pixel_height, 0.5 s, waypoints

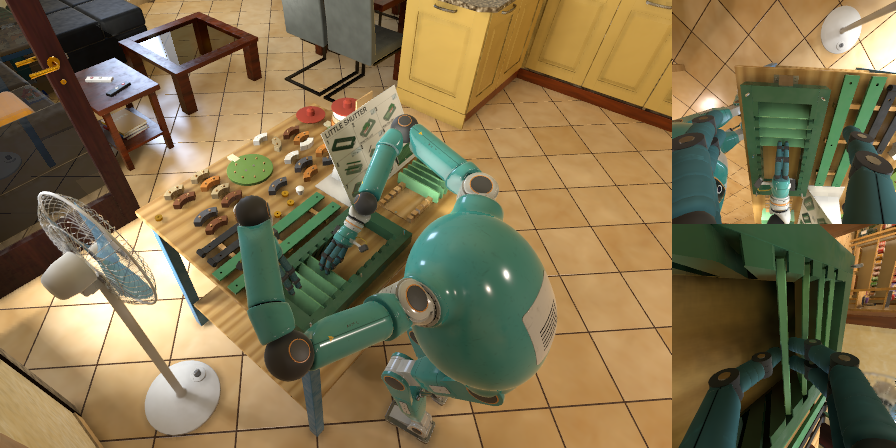R -28 1082 794, -50 66 -56, -43 -75 -50, 4, tips 0 -10 146, 12 11 147, -12 11 146. L -160 878 636, 7 99 7, -76 1 66, 126, tips 0 75 145, 12 -74 147, -12 -74 147. Base. Camera 1122, 0 74 67, 100 0 0

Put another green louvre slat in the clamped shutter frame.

R333257067500500500507t500496499i500503499m500503499 L273271243 B500500500
